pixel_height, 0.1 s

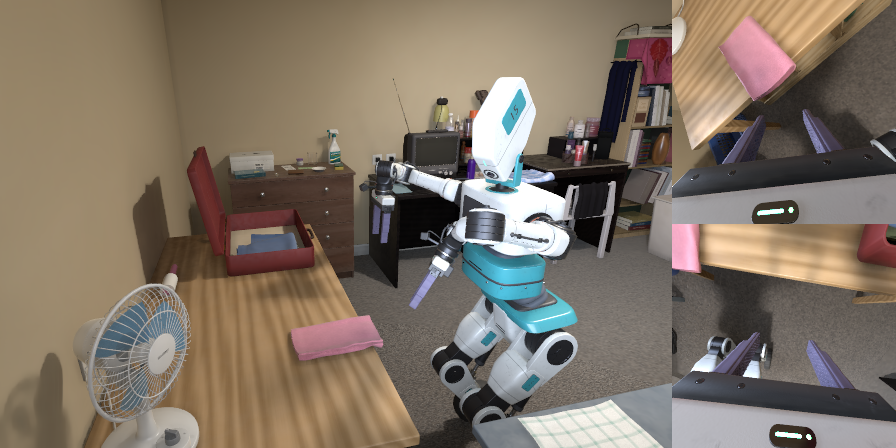R 157 591 1520, -7 100 -1, -23 0 97, 88. L 236 689 1180, -53 83 -16, 22 32 92, 70. Base. Camera 783, -1 34 94, 100 2 0

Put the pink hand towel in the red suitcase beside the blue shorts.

R379234192 L411303088489512506500 B500500500
